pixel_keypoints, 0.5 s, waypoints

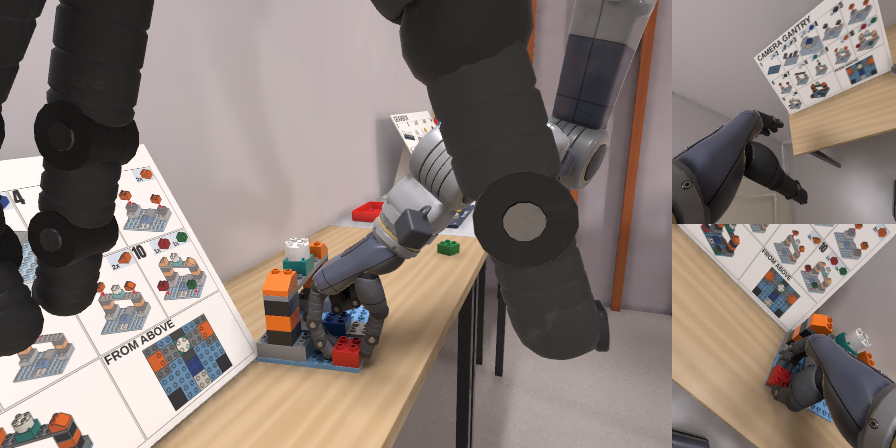R 14 142 513, 4 97 26, -96 -3 28, 26, tips 15 26 124, 24 67 125, 6 67 124, -10 43 56, -22 42 51. L -16 14 96, 6 96 26, 98 0 -21, 96, tips 15 12 123, 21 -106 124, 4 -106 125, -13 -107 122, -28 -104 102. Base. Camera 296, -5 -96 -26

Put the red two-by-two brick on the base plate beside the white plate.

R507502487537655482486646493t500489500i500510500m500510500r500499502l501499501 L346033500709606499208580499 B500500500
